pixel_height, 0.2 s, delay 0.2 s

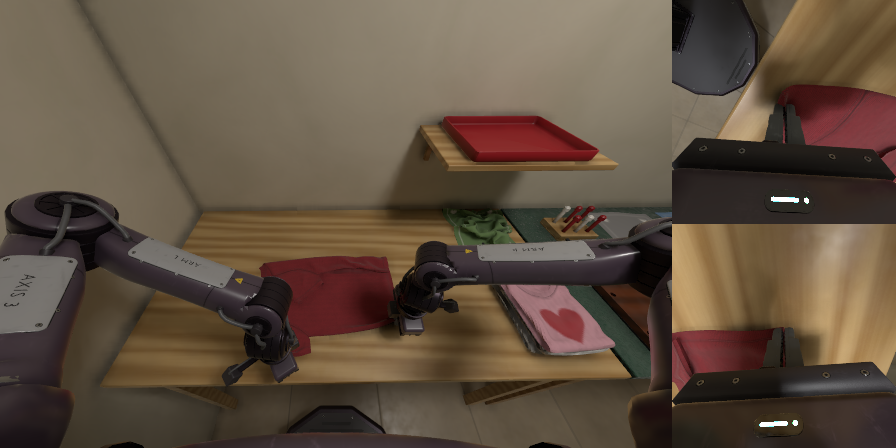R 174 631 251, 0 99 13, 1 13 -99, 3. L -132 631 160, -6 99 10, -52 -12 85, 3. Base. Head 0 45. Camera 645, 0 71 71, 100 0 0

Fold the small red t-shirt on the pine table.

R398315025485500500502 L280347045489510497497 B500500500
